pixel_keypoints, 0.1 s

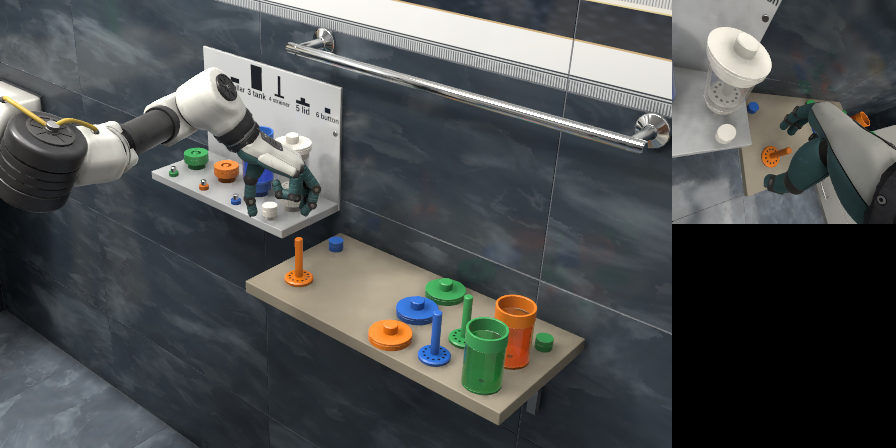R -92 -27 1439, -2 89 46, 98 -6 17, 68, tips 15 5 124, 24 88 125, 6 88 125, -10 41 66, -21 39 59. Base. Camera 760, 2 -89 -46

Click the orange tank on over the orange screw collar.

R460380486433488487487482487t500500500i500500500m500500500r500500500l500500500 B500500500
